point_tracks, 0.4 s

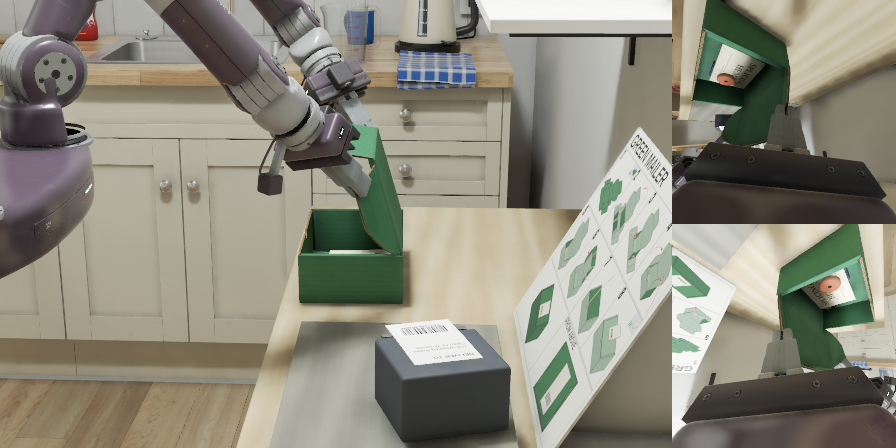R 29 -53 1491, 56 53 64, -78 6 63, 2. L 49 -139 1763, 50 82 -26, 84 -39 38, 2. Base. Camera 1380, -1 -95 -30
0: (304.9, 130.7, 1.414)
1: (363.4, 182.4, 1.484)
2: (350.5, 183.8, 1.498)
10: (327.6, 74.8, 1.794)
11: (371.6, 132.4, 1.767)
12: (360.2, 137.4, 1.758)
base: (0.000, 0.000, 0.000)

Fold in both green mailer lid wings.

0: (282.4, 138.6, 1.446)
1: (351.2, 188.1, 1.497)
2: (342.9, 187.7, 1.514)
10: (300.5, 89.7, 1.772)
11: (356.8, 139.8, 1.759)
12: (349.2, 144.7, 1.745)
